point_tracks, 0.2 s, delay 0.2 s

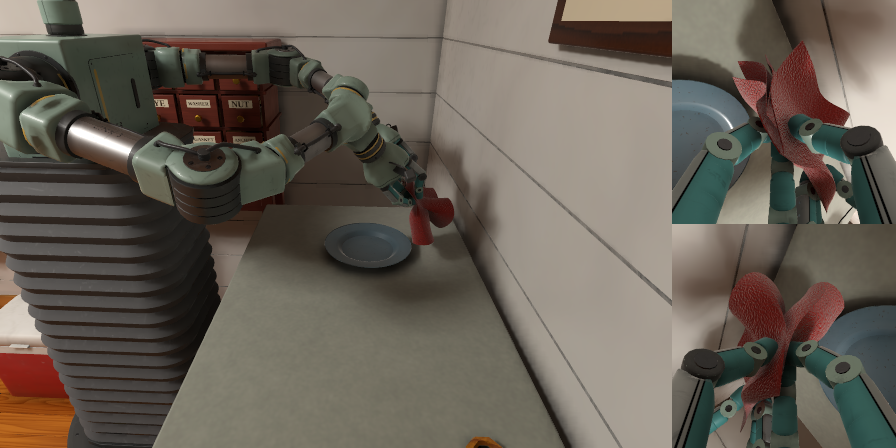R 162 -58 825, 60 54 59, -80 46 40, 0, tips 0 -13 147, 5 2 147, -5 4 147. L 166 -96 901, 58 81 10, 81 -55 -22, 1, tips 0 12 147, 5 -4 148, -4 -4 148. Camera 500, 1 -88 -47
0: (380.7, 160.6, 0.755)
1: (414.7, 193.7, 0.821)
2: (406.4, 198.4, 0.829)
3: (0.000, -0.013, 0.147)
4: (0.005, 0.002, 0.147)
5: (-0.005, 0.004, 0.147)
10: (376.8, 139.4, 0.889)
11: (409.5, 179.5, 0.899)
12: (402.0, 184.5, 0.904)
13: (0.000, 0.012, 0.147)
14: (0.005, -0.004, 0.148)
15: (-0.004, -0.004, 0.148)

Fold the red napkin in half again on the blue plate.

0: (387.8, 164.4, 0.758)
1: (430.7, 191.3, 0.814)
2: (407.7, 205.0, 0.838)
3: (0.000, 0.015, 0.128)
4: (-0.029, -0.017, 0.115)
5: (0.029, -0.017, 0.115)
10: (382.8, 142.7, 0.893)
11: (424.2, 175.9, 0.896)
12: (403.2, 191.4, 0.910)
13: (0.000, -0.017, 0.128)
14: (-0.029, 0.016, 0.115)
15: (0.029, 0.017, 0.114)
